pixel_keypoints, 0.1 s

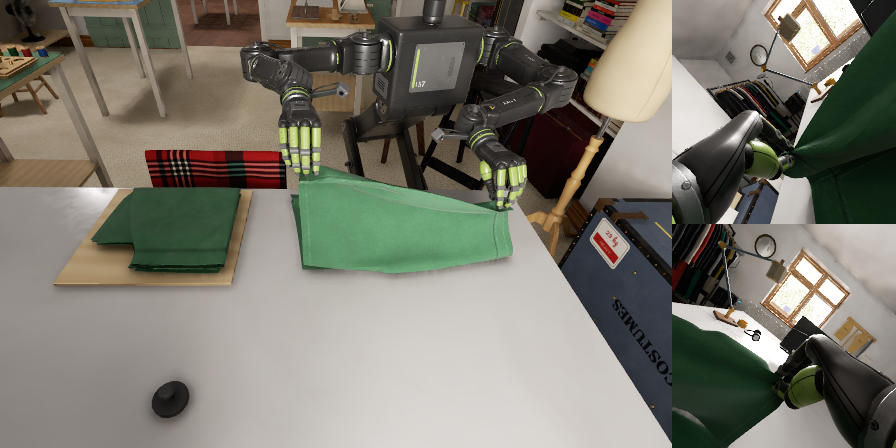R -45 -105 709, 7 99 7, 15 6 -99, 0, tips 18 34 123, 21 49 125, 4 45 124, -12 47 122, -27 49 109. L 361 -49 821, 13 99 8, -22 -5 97, 1, tips 16 -36 125, 22 -52 126, 5 -53 127, -13 -47 122, -28 -49 109. Base. Camera 618, 3 -75 -66

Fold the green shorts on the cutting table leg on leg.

R469323533473415530474414531t502531485i497479490m501492495r500500500l500500500 L653385515657466508661466516t504463481i496523489m500513493r500500500l500500500
